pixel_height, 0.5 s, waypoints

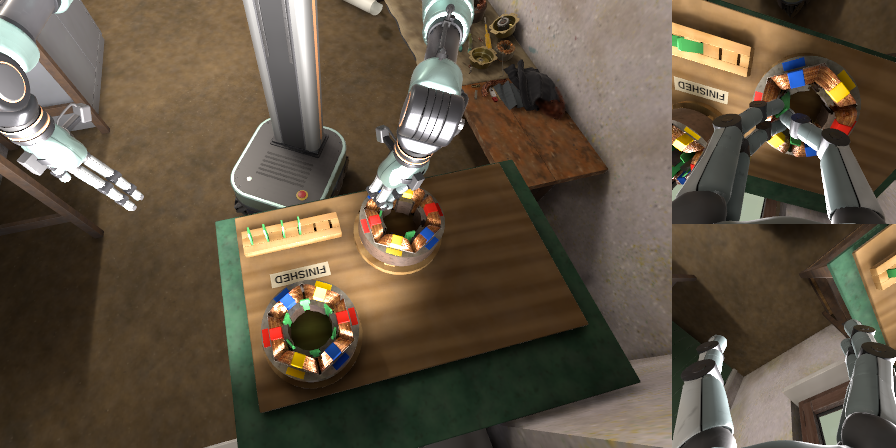R -431 536 347, 0 100 0, 94 0 -34, 126, tips 0 -75 146, 12 74 147, -12 74 147. L 101 594 357, -11 99 4, 89 8 45, 0, tips 0 4 145, 12 -8 146, -12 -3 145. Base. Camera 756, 0 89 45, 100 0 0

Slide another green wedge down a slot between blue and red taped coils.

R096186220i500500500m500500500 L386201148500500499501t500491495i500510496m500506497 B500500500
